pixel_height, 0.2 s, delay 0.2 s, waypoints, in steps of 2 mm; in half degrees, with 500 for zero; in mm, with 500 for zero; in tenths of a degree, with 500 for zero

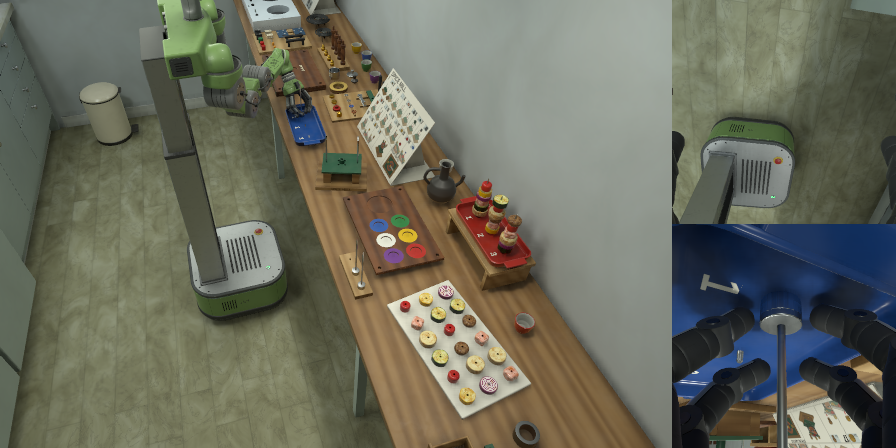R -148 1257 1965, 39 82 -43, 74 0 67, 32, tips 18 -25 146, 18 23 146, -18 17 145, -18 -17 145. L -630 1208 2402, 0 100 0, 92 0 38, 126, tips 18 74 147, 18 -74 147, -18 -74 147, -18 74 147. Base. Camera 2141, 0 71 70, 100 0 0

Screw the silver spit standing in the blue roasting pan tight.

R302111442500500500499t501501501i500500501m500505501r500495501 L211055467500500500500 B500500500
